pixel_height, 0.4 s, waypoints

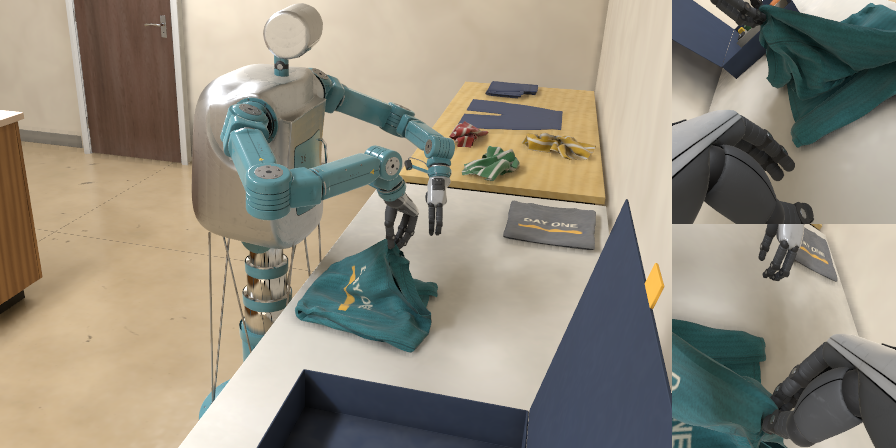R 150 693 1549, -17 98 -12, 80 21 56, 1, tips 14 35 125, 20 51 125, 7 52 127. L 279 770 1830, 0 100 0, 3 0 100, 36, tips 15 -21 124, 21 -72 126, 4 -72 125. Base. Camera 890, 1 39 92, 100 -1 0

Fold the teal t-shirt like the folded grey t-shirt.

R394242197500500500499t505531487i499482492m498487493 L430242099499512500501t500500500i500500500m500500500 B500500500
